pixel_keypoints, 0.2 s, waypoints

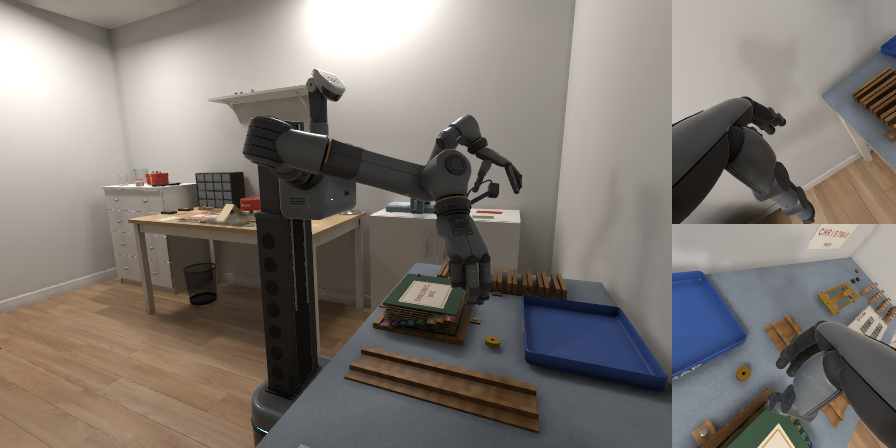R 243 118 624, 10 93 34, -4 35 -94, 32, tips 17 22 124, 26 72 124, 6 71 124, -13 40 67. L 507 -111 1096, 3 98 19, -89 -6 46, 96, tips 17 13 122, 29 -106 123, 6 -107 125, -18 -107 121. Base. Camera 348, -3 -98 -19

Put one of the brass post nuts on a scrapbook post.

R650515515640599502654621491t500500500i500500500m500500500r500500500 L660389500 B500500500
